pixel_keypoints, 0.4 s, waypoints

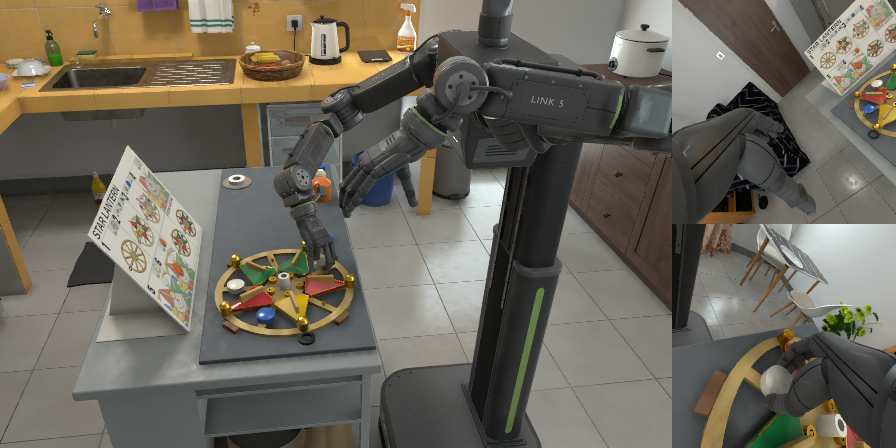R -34 89 1351, 0 85 52, 58 42 -69, 31, tips 13 17 104, 20 61 105, 5 60 105, -9 36 47, -18 35 43. L 64 -31 824, 1 85 52, 99 -6 9, 81, tips 13 10 103, 18 -89 104, 3 -90 105, -11 -90 102, -24 -88 86. Base. Camera 830, 0 -85 -52

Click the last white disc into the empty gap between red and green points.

R485490503482548499490559506t501521495i498489498m499490497r500500500l501499501 L545352500t500500500 B500500500
